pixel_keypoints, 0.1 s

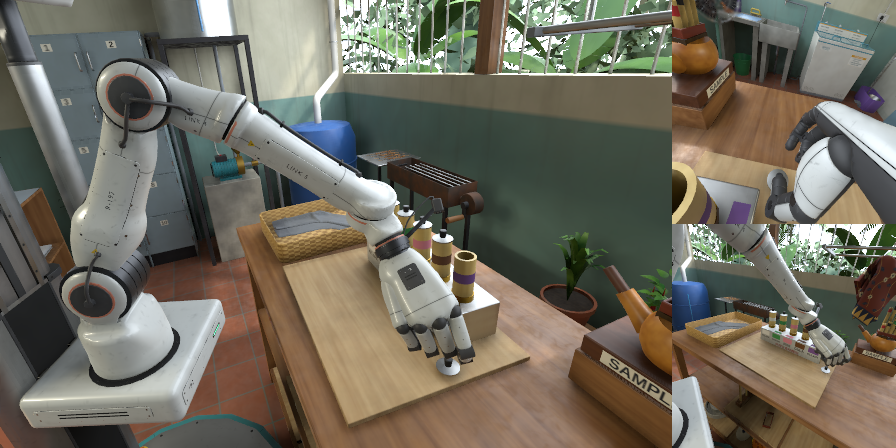R 213 216 657, 42 79 44, 16 41 -90, 29, tips 23 31 155, 23 102 156, 9 62 105, -14 57 94, -30 55 84. Base. Camera 568, -7 -91 -42

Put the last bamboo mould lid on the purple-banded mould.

R594622517607674518621706512t500500500i500499500m500500500r500500500l500500500 B500500500
